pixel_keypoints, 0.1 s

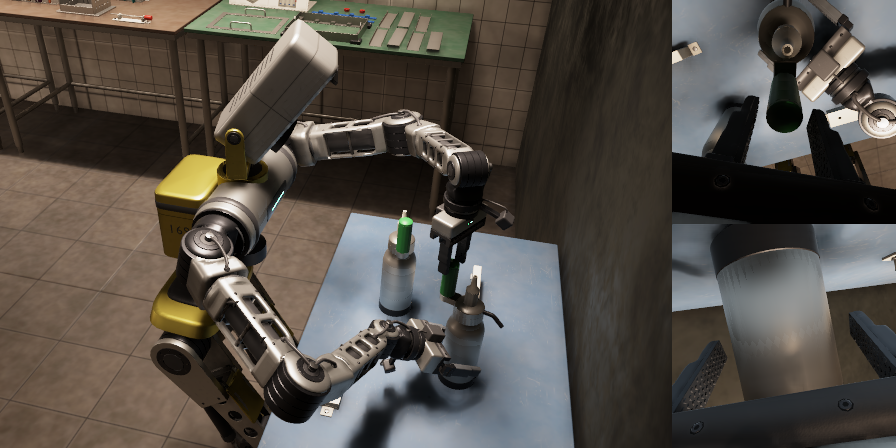R 262 267 1327, 85 21 49, -31 -55 77, 108. L 227 74 1229, -3 82 57, -72 38 -58, 43. Base. Camera 1050, 3 -82 -57

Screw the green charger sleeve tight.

R578678500637720500609657500 L612445497592533496615512499 B500500500
